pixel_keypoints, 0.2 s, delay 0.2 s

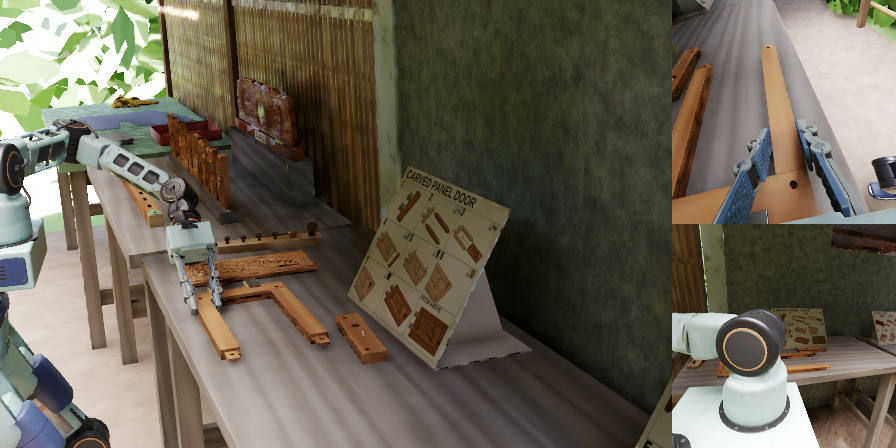R -268 159 1961, 27 78 -56, -95 13 -29, 35. Base. Camera 686, -5 -96 -26

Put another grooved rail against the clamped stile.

R358543501379611500357616502
